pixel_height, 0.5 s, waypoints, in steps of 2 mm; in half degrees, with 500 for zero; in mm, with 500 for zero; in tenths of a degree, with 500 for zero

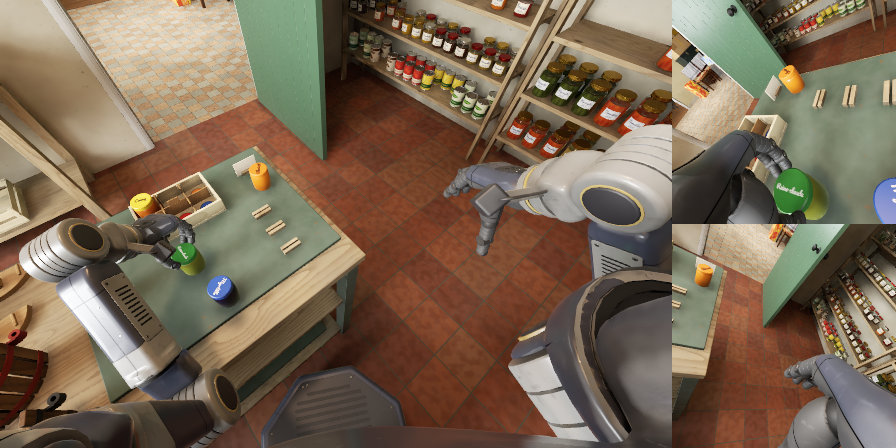R 215 380 270, 0 100 0, -18 0 98, 96, tips 15 -12 123, 21 106 124, 4 106 125, -13 107 122, -28 104 102. L -334 538 294, 0 100 0, -8 0 -100, 45, tips 15 -16 124, 24 -76 125, 6 -75 125, -10 -40 61, -21 -40 55. Base. Camera 1429, 0 83 56, 100 0 0

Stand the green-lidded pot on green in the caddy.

R465217525500500500500 L150216476500500500485t501486498i499506499m500508498r500500497l500499497 B500500500
